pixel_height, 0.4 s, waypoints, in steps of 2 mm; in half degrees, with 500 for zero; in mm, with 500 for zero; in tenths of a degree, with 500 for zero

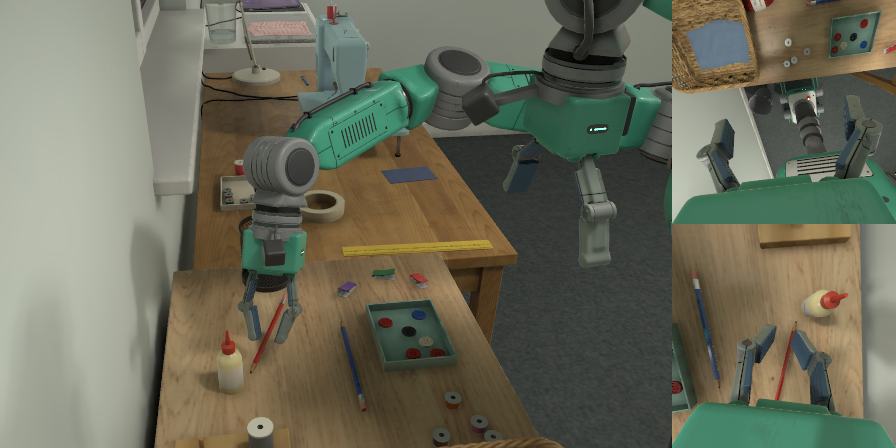R -79 543 663, -7 91 -41, -99 0 16, 22. L 202 296 520, 0 100 1, -24 -1 97, 116. Base. Camera 1458, 1 50 87, 100 -2 0

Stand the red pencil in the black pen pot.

R267327457499500500500 L546218582499500500500 B499497500
